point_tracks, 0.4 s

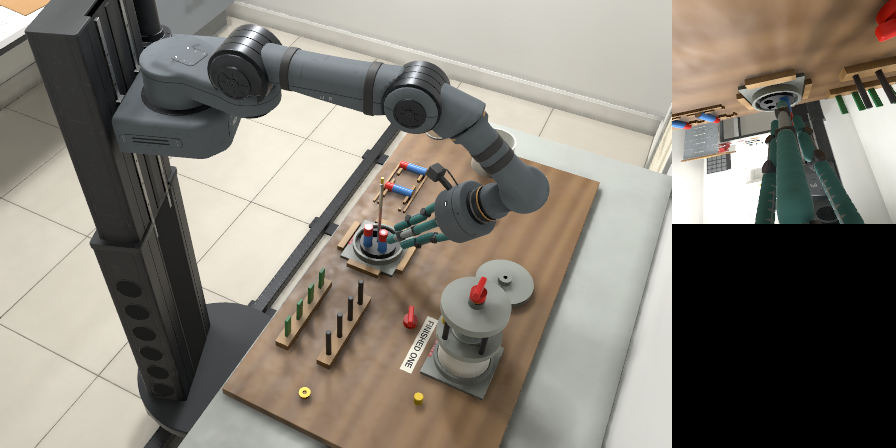R 126 24 1339, -61 27 74, -6 92 -39, 26. Base. Camera 1070, 0 -70 -72
0: (444.7, 218.4, 1.250)
1: (399.9, 224.4, 1.348)
2: (399.4, 246.5, 1.330)
base: (0.000, 0.000, 0.000)

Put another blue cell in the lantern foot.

0: (445.8, 178.1, 1.255)
1: (407.0, 197.5, 1.357)
2: (416.2, 220.0, 1.341)
